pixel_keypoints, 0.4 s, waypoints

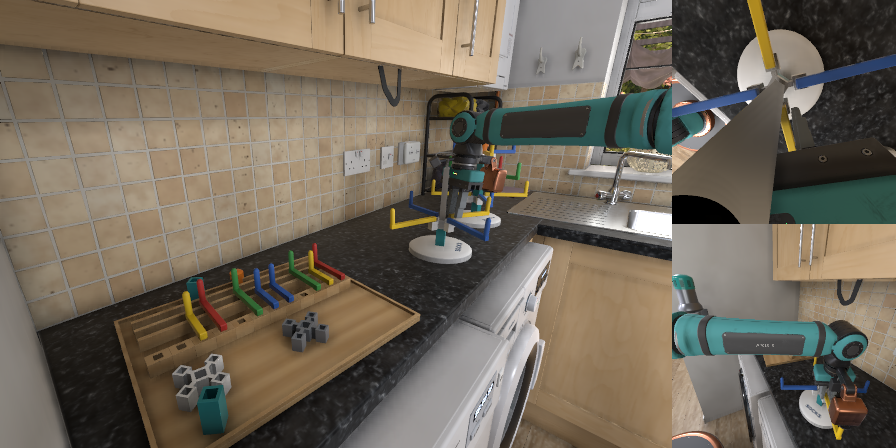R 330 -33 882, -9 96 28, -34 -29 89, 22. Base. Camera 363, -2 -95 -31

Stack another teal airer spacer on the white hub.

R632391474628460473617455473 B500500500
